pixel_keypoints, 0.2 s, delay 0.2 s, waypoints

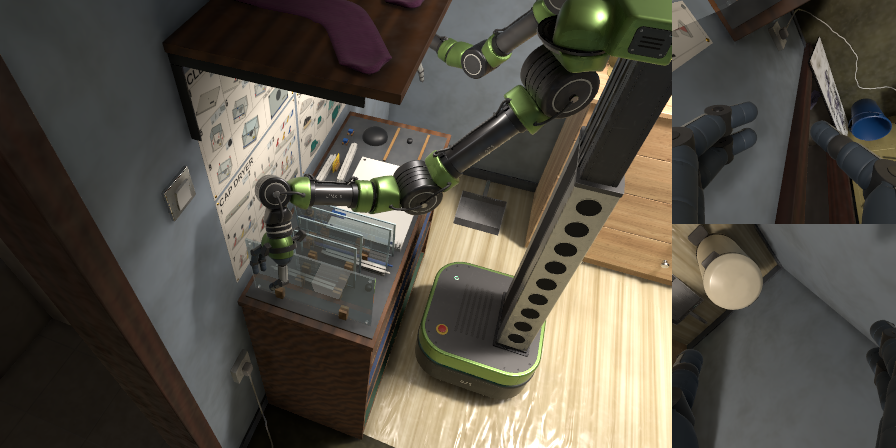R 296 -637 2037, 3 13 99, -62 -77 13, 126, tips 0 -75 146, 12 74 147, -12 74 147. L -171 129 1253, -32 68 66, 60 68 -42, 41, tips 0 30 145, 12 -29 147, -12 -29 147. Base. Camera 2105, 0 -65 -76

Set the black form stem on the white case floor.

R575255516583295515560255515 L443545525438602526427578523t500500500i500500500m500500500 B500500500
